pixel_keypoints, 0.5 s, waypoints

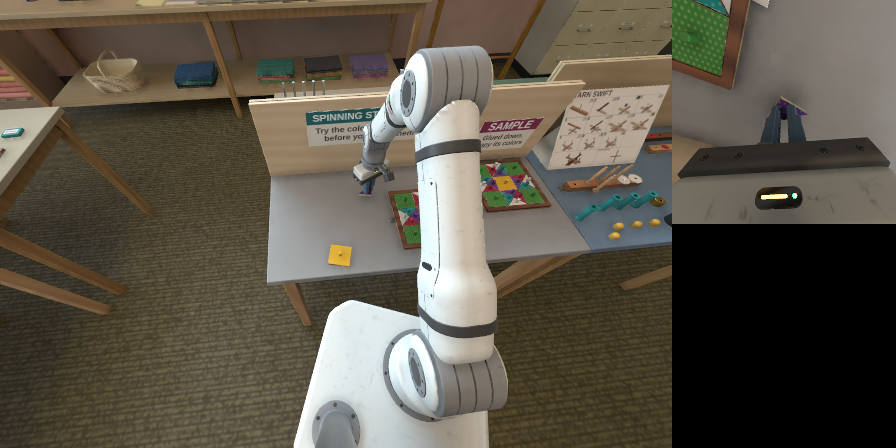R 112 -124 898, 0 53 85, -84 46 -29, 9. Base. Camera 736, 0 -54 -84

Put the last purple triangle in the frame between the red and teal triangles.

R567416424561454430556456435 B500500500
